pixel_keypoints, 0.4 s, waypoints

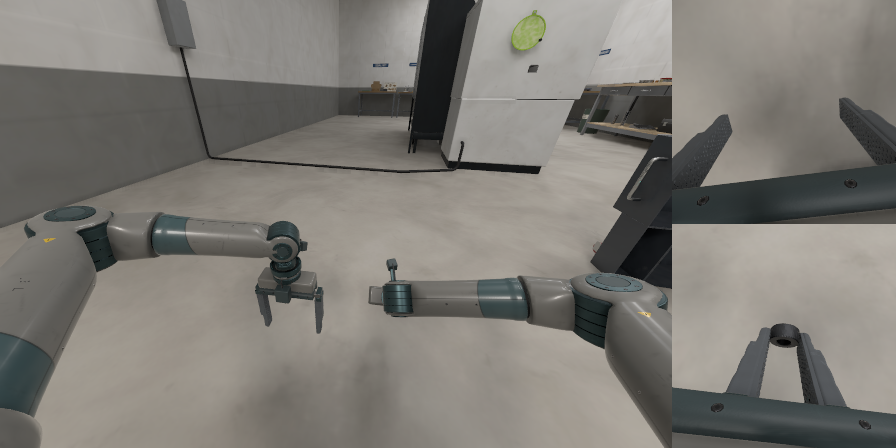R 170 240 786, 10 28 95, 99 8 -13, 32. L -113 263 631, 0 88 48, 99 7 -14, 128. Base. Head 9 29. Camera 777, 0 -87 -48

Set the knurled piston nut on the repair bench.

R554608500544605499556608501 L453596500484652500431641500 B597511507 E500500
